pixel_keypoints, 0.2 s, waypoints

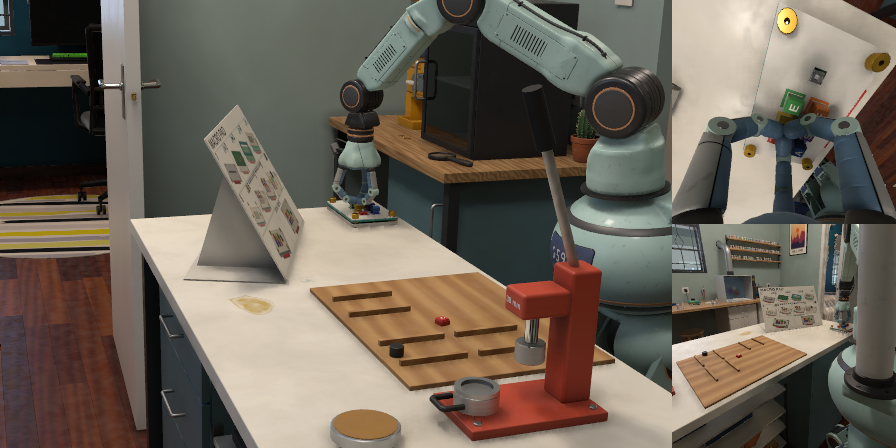R 51 -44 2277, -2 96 27, 99 -2 15, 1, tips 0 -9 131, 7 4 130, -7 3 130. Base. Camera 590, 2 -96 -26

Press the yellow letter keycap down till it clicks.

R523397501519474501525474501t500502499i496498498m504498498 B500500500
